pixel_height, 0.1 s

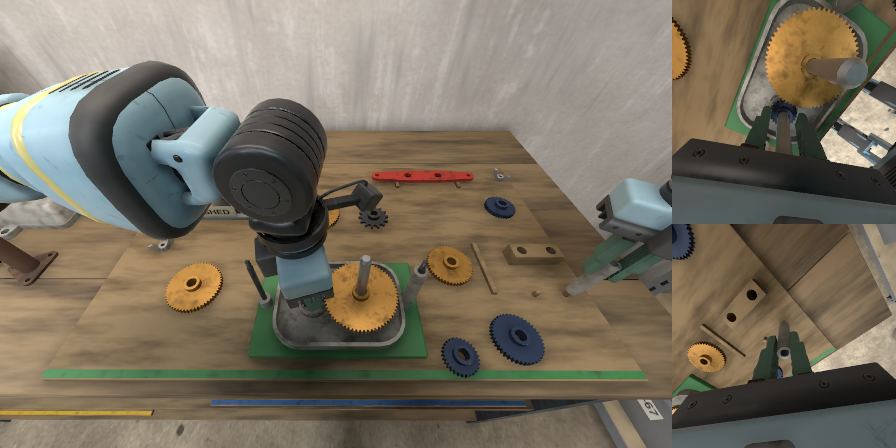R 371 303 185, 0 100 0, 87 0 -49, 16. L -34 321 164, 5 100 1, 25 0 -97, 34. Base. Head 0 49. Camera 396, 0 75 66, 100 0 0

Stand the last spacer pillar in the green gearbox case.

R624250132500500500484 L309281091500499500500
